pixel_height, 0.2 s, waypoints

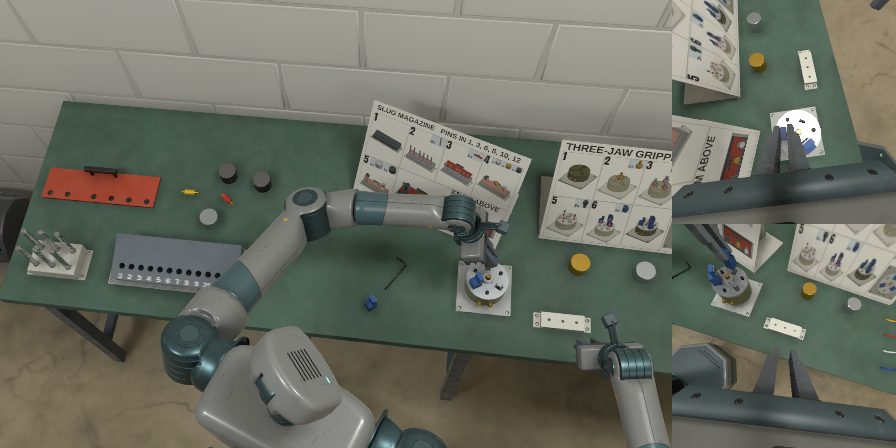R 487 1668 449, -2 91 42, 100 0 4, 20. L 296 1703 676, 41 91 -6, -13 0 -99, 12. Base. Camera 1846, -5 91 42, 100 5 0

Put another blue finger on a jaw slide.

R586343179500499500500 L490260132500499499488 B500500500
